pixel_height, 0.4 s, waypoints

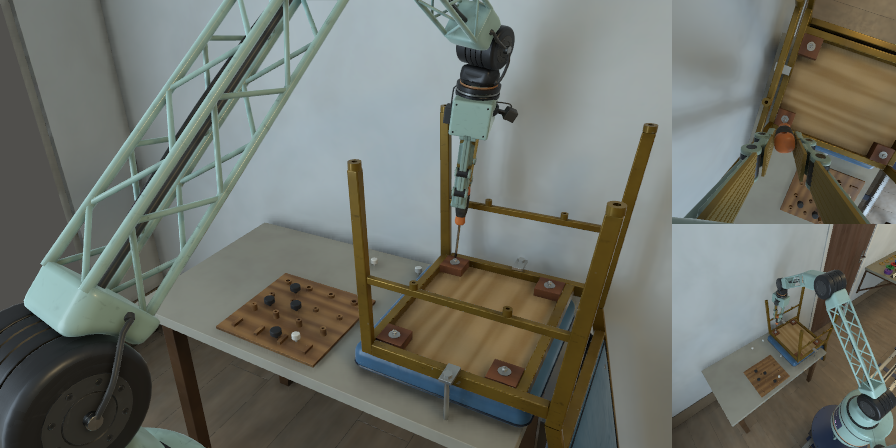R 261 511 1159, -7 99 12, -36 9 -93, 32. Base. Camera 803, -2 44 90, 100 6 0

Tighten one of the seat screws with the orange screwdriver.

R461193292502424491468 B500500500
